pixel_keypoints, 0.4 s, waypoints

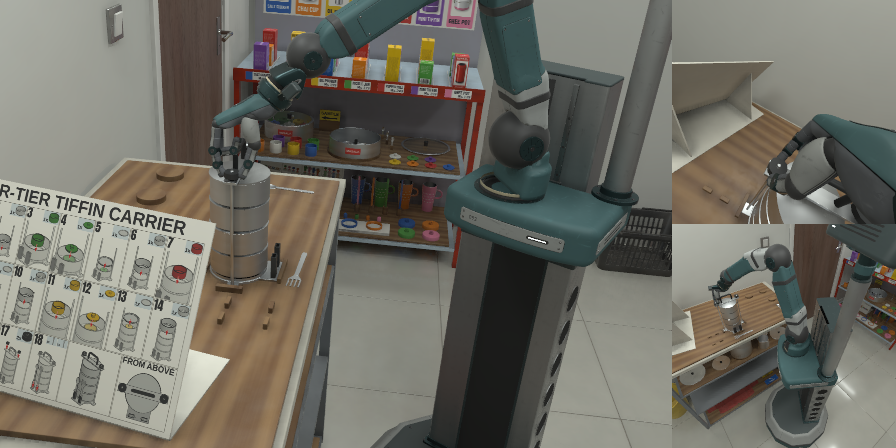R -181 -93 1222, -11 98 16, -99 -12 9, 11, tips 14 27 124, 15 63 125, 6 44 67. Base. Camera 1620, 6 -89 -45

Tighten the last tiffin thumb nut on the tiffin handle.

R404315506406421500385417502t500496500i500503500m500500501 B500500500
